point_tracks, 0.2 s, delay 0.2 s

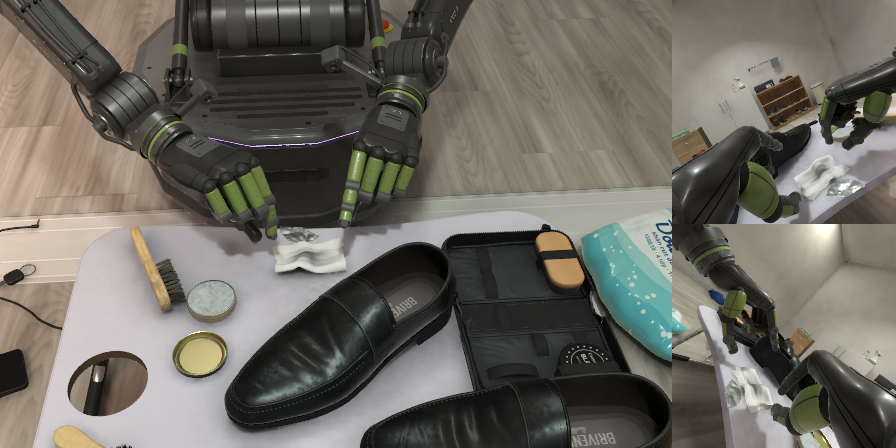R -88 7 852, 43 87 25, 68 -13 -72, 4, tips 15 33 124, 16 61 126, 7 44 74, -10 40 66, -21 39 60. L 16 -15 866, -32 94 15, 8 -13 99, 40, tips 15 -17 124, 15 -100 126, 6 -44 74, -10 -41 66, -22 -39 60. Camera 883, 0 -74 -67
0: (211.6, 137.7, 0.822)
1: (253.5, 230.5, 0.861)
2: (266.2, 228.0, 0.844)
3: (0.015, 0.033, 0.124)
4: (0.016, 0.061, 0.126)
5: (0.007, 0.044, 0.074)
6: (-0.010, 0.040, 0.066)
7: (-0.021, 0.039, 0.060)
10: (381.5, 114.2, 0.847)
11: (350.2, 207.8, 0.895)
12: (347.0, 213.5, 0.836)
13: (0.015, -0.017, 0.124)
14: (0.015, -0.100, 0.126)
15: (0.006, -0.044, 0.074)
16: (-0.010, -0.041, 0.066)
17: (-0.022, -0.039, 0.060)

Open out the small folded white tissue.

0: (200.4, 143.2, 0.820)
1: (254.0, 230.5, 0.859)
2: (260.6, 230.2, 0.841)
3: (0.015, 0.034, 0.124)
4: (0.016, 0.058, 0.126)
5: (0.006, 0.044, 0.074)
6: (-0.010, 0.040, 0.067)
7: (-0.020, 0.039, 0.060)
10: (379.1, 121.7, 0.843)
11: (342.6, 213.9, 0.888)
12: (340.7, 219.8, 0.834)
13: (0.015, -0.019, 0.124)
14: (0.015, -0.097, 0.126)
15: (0.006, -0.044, 0.075)
16: (-0.010, -0.041, 0.065)
17: (-0.021, -0.039, 0.060)
